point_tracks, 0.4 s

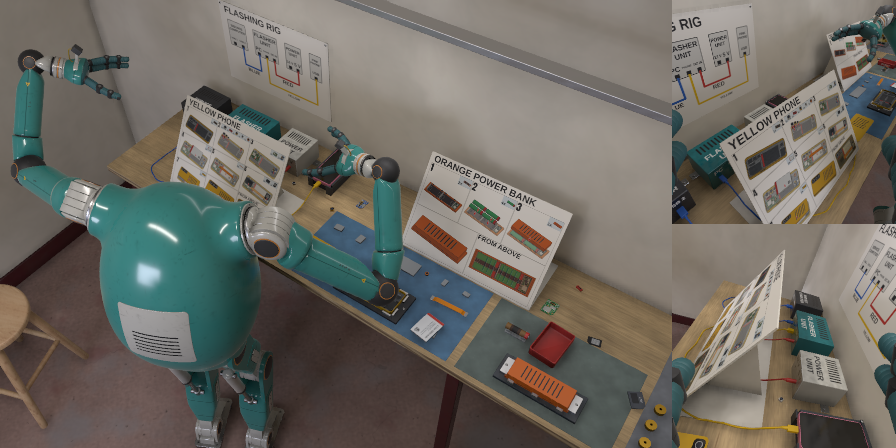R -41 -197 1900, -71 -27 65, 52 -82 23, 123, tips 0 -70 147, 12 70 148, -12 70 148. L -613 -413 1962, 96 14 23, 4 78 -63, 126, tips 0 75 145, 12 -74 147, -12 -74 147. Base. Camera 1609, -3 -66 -75
0: (351.8, 160.6, 1.822)
1: (306.1, 172.3, 1.883)
2: (333.6, 130.8, 1.917)
3: (0.000, -0.070, 0.147)
4: (0.012, 0.070, 0.148)
5: (-0.012, 0.070, 0.148)
10: (74.4, 69.6, 1.934)
11: (114.8, 94.6, 1.916)
12: (122.8, 61.4, 2.008)
13: (0.000, 0.075, 0.145)
14: (0.012, -0.074, 0.147)
15: (-0.012, -0.074, 0.147)
base: (0.000, 0.000, 0.000)

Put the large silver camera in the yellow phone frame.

0: (353.4, 147.3, 1.835)
1: (324.4, 174.8, 1.926)
2: (339.5, 131.0, 1.954)
3: (0.000, -0.068, 0.145)
4: (0.012, 0.063, 0.147)
5: (-0.012, 0.063, 0.147)
10: (74.4, 69.6, 1.934)
11: (114.8, 94.7, 1.917)
12: (122.7, 61.4, 2.008)
